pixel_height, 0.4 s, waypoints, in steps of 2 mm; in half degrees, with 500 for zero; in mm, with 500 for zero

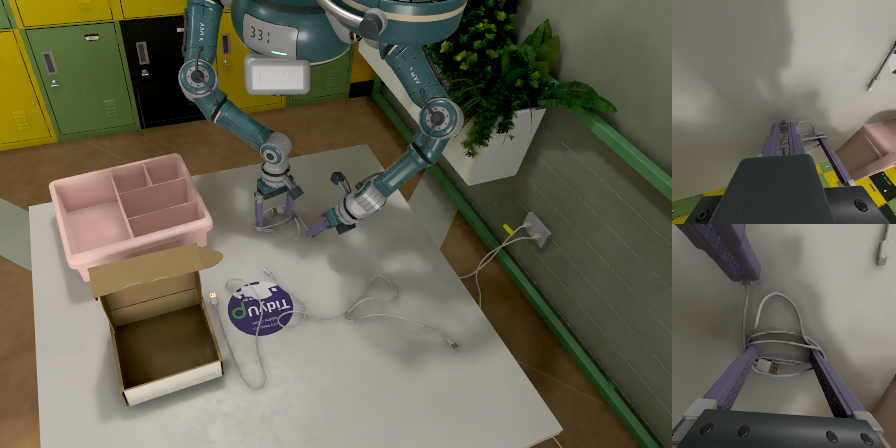R -58 999 951, 0 100 0, -81 0 -58, 76. L 43 984 899, -50 83 26, -74 -24 -63, 10. Camera 1762, 7 72 69, 99 -10 0

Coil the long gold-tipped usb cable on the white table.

R273217381500468500502 L304232390502518501490
